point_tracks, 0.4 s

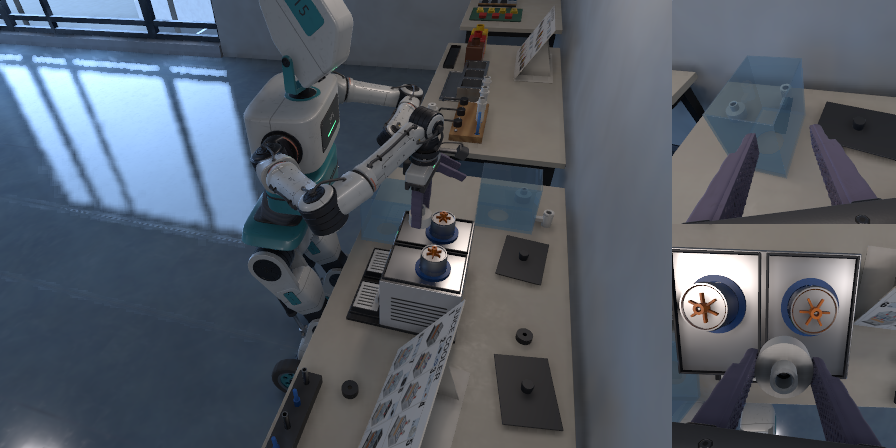R 213 -21 1200, 6 77 64, -42 60 -68, 55. L 385 -166 1494, 88 35 33, 4 63 -77, 55. Base. Camera 1809, -6 -77 -63
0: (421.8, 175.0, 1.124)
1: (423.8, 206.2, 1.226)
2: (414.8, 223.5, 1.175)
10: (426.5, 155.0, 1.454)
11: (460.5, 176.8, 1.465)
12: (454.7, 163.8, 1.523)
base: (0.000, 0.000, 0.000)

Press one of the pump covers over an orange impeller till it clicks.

0: (421.4, 174.8, 1.124)
1: (422.8, 207.1, 1.222)
2: (415.0, 222.1, 1.178)
10: (426.1, 154.7, 1.454)
11: (460.1, 176.4, 1.465)
12: (454.4, 163.4, 1.523)
base: (0.066, -0.004, -0.097)
